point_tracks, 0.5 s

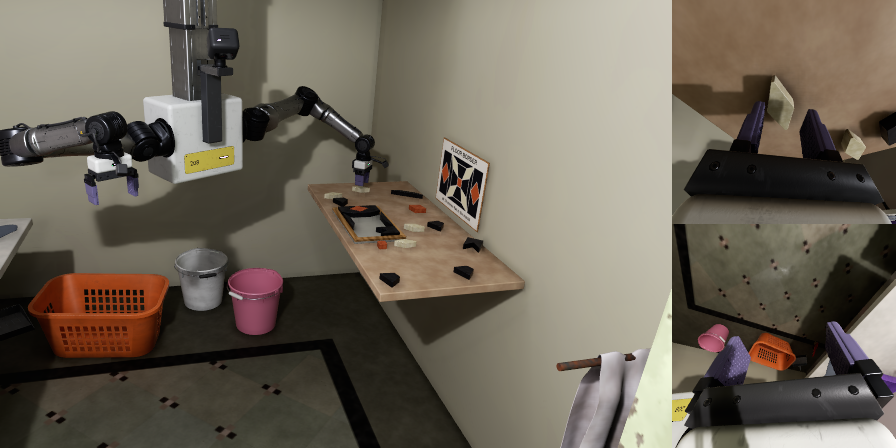R -573 -76 1402, -6 92 39, -69 24 -69, 94. L 117 -193 2456, -6 92 39, -44 33 -84, 46. Base. Camera 1636, 6 -92 -39
0: (107.8, 148.0, 1.356)
1: (133.4, 188.9, 1.442)
2: (90.6, 198.0, 1.363)
10: (363.0, 154.6, 2.409)
11: (358.0, 182.2, 2.428)
12: (363.8, 178.4, 2.483)
base: (0.000, 0.000, 0.000)

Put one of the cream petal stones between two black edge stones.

0: (107.9, 147.9, 1.356)
1: (133.4, 188.9, 1.441)
2: (90.6, 198.0, 1.363)
10: (362.8, 155.4, 2.417)
11: (357.7, 183.0, 2.436)
12: (363.7, 179.2, 2.491)
